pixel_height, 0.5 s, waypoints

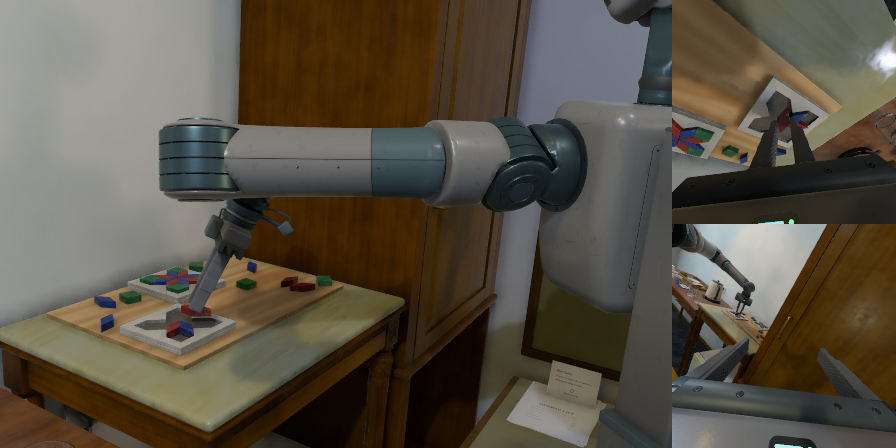R 615 204 1443, -100 7 4, 1 -37 93, 128. L -229 438 1113, -41 91 -11, 25 0 -97, 22. Base. Camera 509, 2 24 97, 100 -6 0

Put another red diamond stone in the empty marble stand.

R599174304 L195304066500498500478 B500500500
